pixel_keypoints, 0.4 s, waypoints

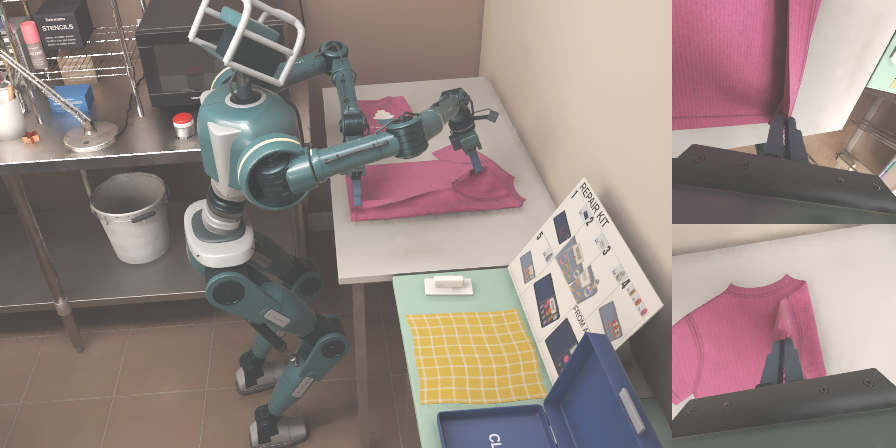R 393 -160 1943, 39 79 47, 7 49 -87, 4. L 60 -62 1930, 7 99 14, 3 14 -99, 5. Base. Camera 1973, -5 -79 -61

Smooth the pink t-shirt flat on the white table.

R620365524634414523636421520 L518402513521467505520466509 B500500500
